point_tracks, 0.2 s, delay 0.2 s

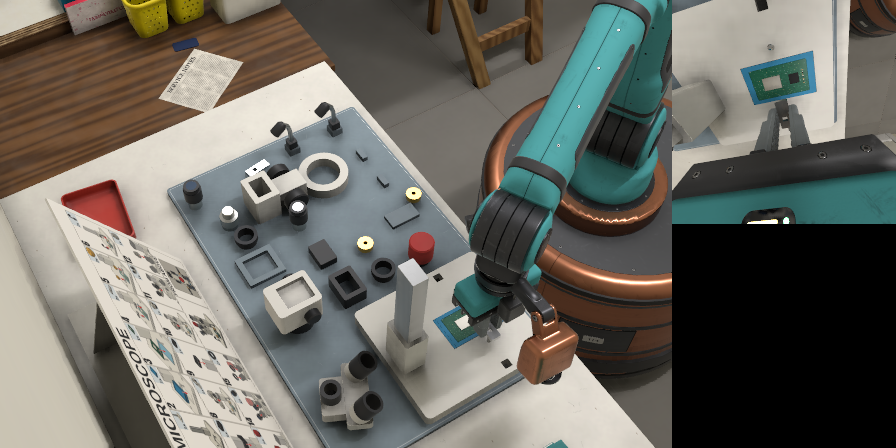R 216 142 1274, 1 60 80, 86 -42 30, 15. Camera 1183, -2 -59 -80
0: (498.0, 276.4, 1.177)
1: (477.0, 328.2, 1.268)
2: (496.7, 317.0, 1.279)

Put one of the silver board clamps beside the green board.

0: (498.3, 277.2, 1.180)
1: (481.5, 326.6, 1.274)
2: (492.9, 320.2, 1.280)
